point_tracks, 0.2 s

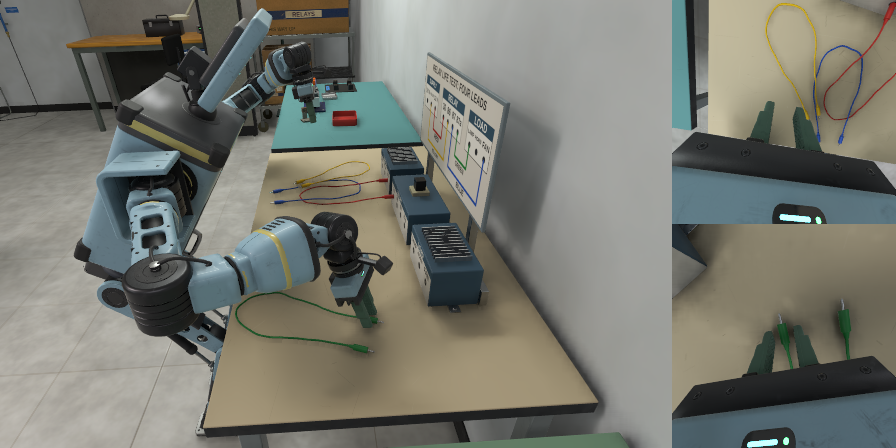R 68 191 830, 35 85 39, -33 50 -80, 28. L -81 -371 1392, 21 83 52, 5 52 -85, 28. Base. Camera 1467, -3 -85 -53
0: (348.3, 268.1, 0.783)
1: (370.5, 307.0, 0.849)
2: (364.5, 322.7, 0.811)
10: (303.2, 82.0, 1.330)
11: (311.8, 118.8, 1.372)
12: (311.9, 114.8, 1.412)
base: (0.000, 0.000, 0.000)

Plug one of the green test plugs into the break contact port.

0: (348.3, 269.8, 0.785)
1: (370.5, 308.4, 0.851)
2: (364.6, 324.1, 0.813)
